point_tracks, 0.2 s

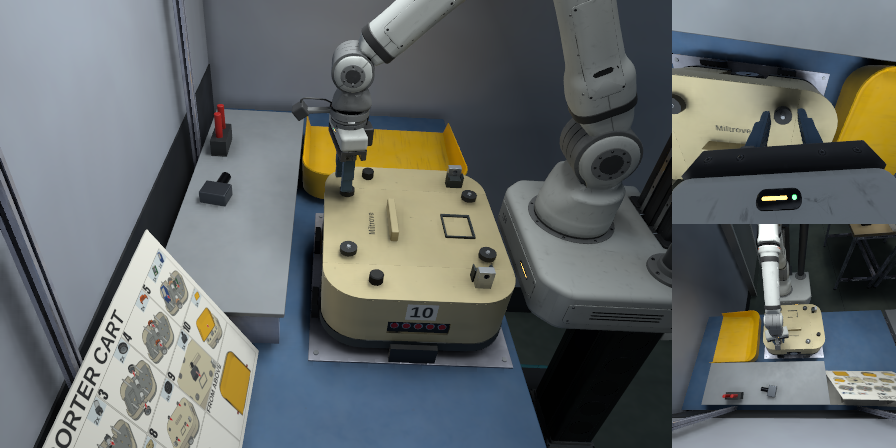R 15 -88 1045, -6 77 63, -20 -63 75, 38. Base. Camera 769, 6 -77 -63
0: (347.4, 121.4, 0.969)
1: (346.0, 185.9, 1.023)
2: (339.5, 168.6, 1.066)
base: (0.000, 0.000, 0.000)

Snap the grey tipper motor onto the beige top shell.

0: (321.8, 115.3, 0.969)
1: (327.3, 185.9, 1.010)
2: (311.1, 157.9, 1.080)
